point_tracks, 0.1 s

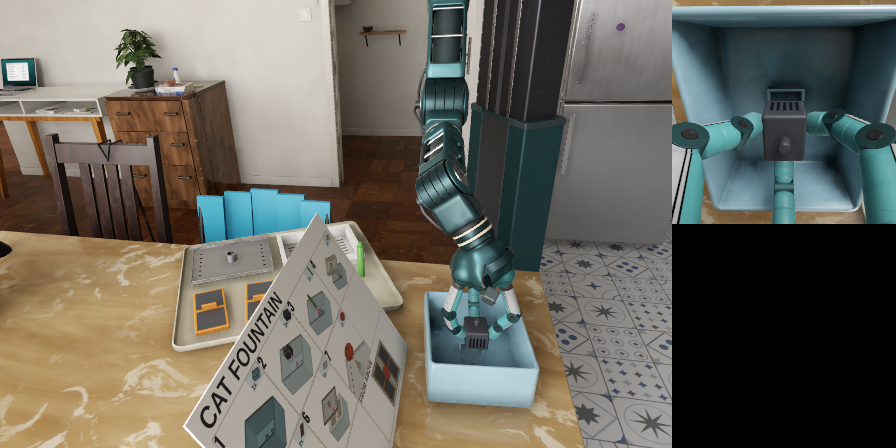R 233 167 767, 7 90 43, -78 -22 58, 37, tips 0 -27 152, 24 14 152, -23 13 151. Base. Camera 592, -6 -89 -46
0: (480.7, 261.4, 0.715)
1: (492.4, 330.1, 0.751)
2: (459.3, 318.0, 0.784)
3: (0.000, -0.027, 0.152)
4: (0.024, 0.014, 0.152)
5: (-0.023, 0.013, 0.151)
base: (0.000, 0.000, 0.000)

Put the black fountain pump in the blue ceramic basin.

0: (475.5, 263.4, 0.722)
1: (486.8, 330.9, 0.757)
2: (462.1, 322.9, 0.783)
3: (0.000, -0.011, 0.146)
4: (0.005, 0.001, 0.142)
5: (-0.004, 0.003, 0.142)
